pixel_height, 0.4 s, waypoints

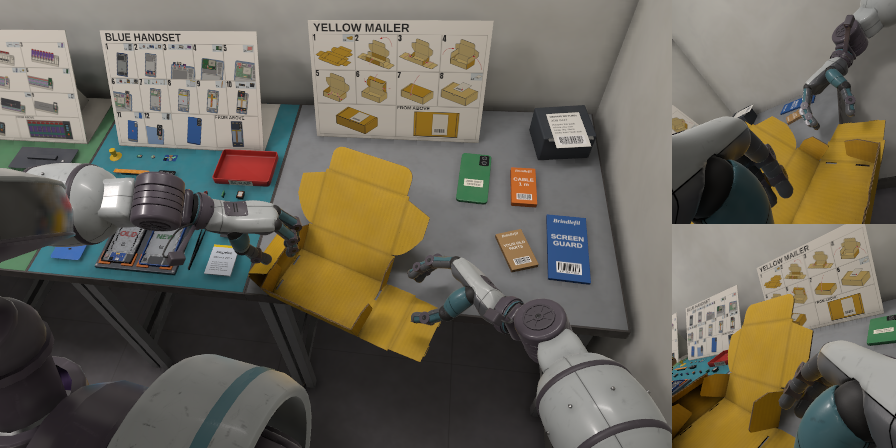R 70 915 510, -81 58 9, 6 -8 99, 69, tips 22 14 153, 30 102 155, 6 103 154. L -201 841 578, 21 98 3, -94 21 -27, 29, tips 22 -34 152, 30 -83 154, 6 -84 154. Base. Camera 986, -8 79 60, 99 10 0

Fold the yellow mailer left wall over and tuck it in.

R419293090506479473469t500515500i500482500m500482500 L280265138497467511505t499503501i500498501m500499501 B500500500
